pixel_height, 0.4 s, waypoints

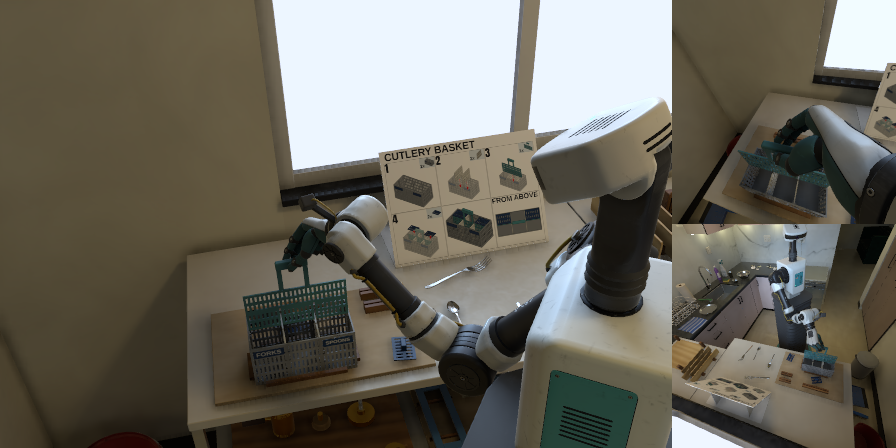R -148 845 1118, -61 78 -10, -16 1 99, 9, tips 15 32 124, 24 56 126, 6 57 125, -10 43 56, -22 42 51. Base. Camera 1129, -4 56 83, 100 7 0

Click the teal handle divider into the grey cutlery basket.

R291263277500500500491t502519493i498490496m499492496r500500500l500500500 B500500501
